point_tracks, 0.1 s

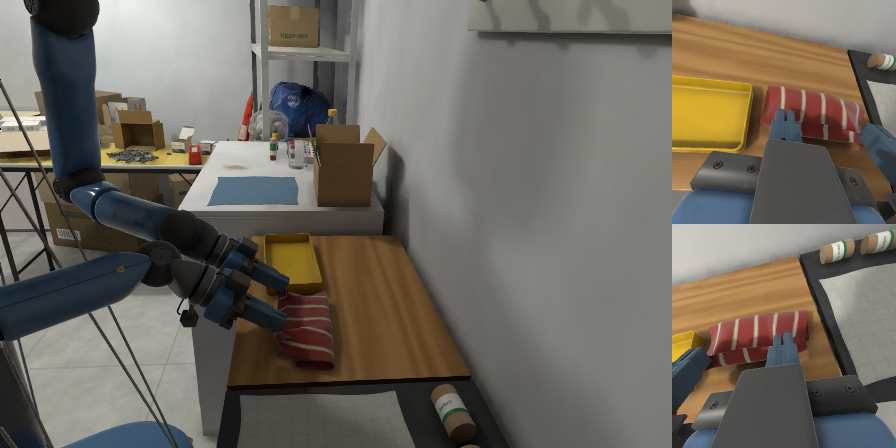R -103 171 767, 83 48 28, 7 41 -91, 2. L -111 120 884, 83 48 27, 6 40 -91, 2. Base. Camera 540, 4 -91 -40
0: (214.5, 290.4, 0.733)
1: (276.7, 316.4, 0.776)
2: (276.1, 324.1, 0.757)
10: (227.1, 254.6, 0.851)
11: (280.0, 284.8, 0.874)
12: (280.5, 279.2, 0.894)
base: (0.000, 0.000, 0.000)

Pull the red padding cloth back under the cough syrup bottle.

0: (212.3, 298.5, 0.738)
1: (274.8, 323.6, 0.780)
2: (274.1, 330.7, 0.761)
10: (224.9, 261.2, 0.857)
11: (278.1, 290.1, 0.880)
12: (278.6, 284.6, 0.899)
